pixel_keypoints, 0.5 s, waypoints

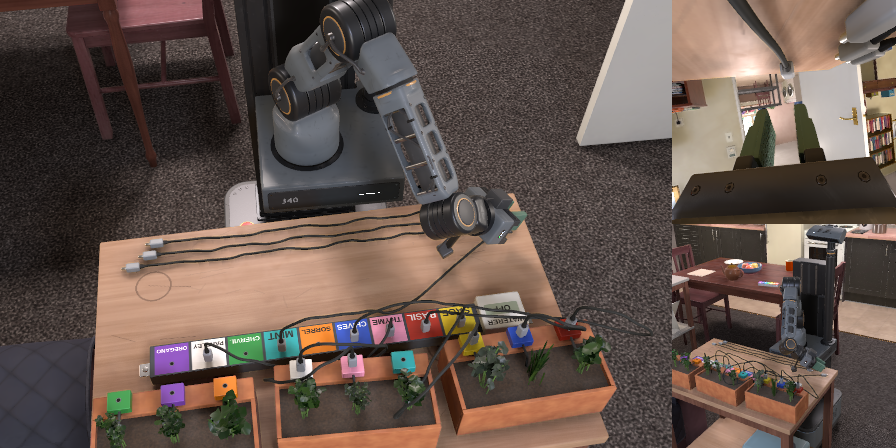R 315 -17 1359, 70 -2 71, -55 -66 52, 24. Base. Camera 1886, 0 -61 -79

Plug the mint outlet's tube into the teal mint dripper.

R628501533674510531658487530 B500500500
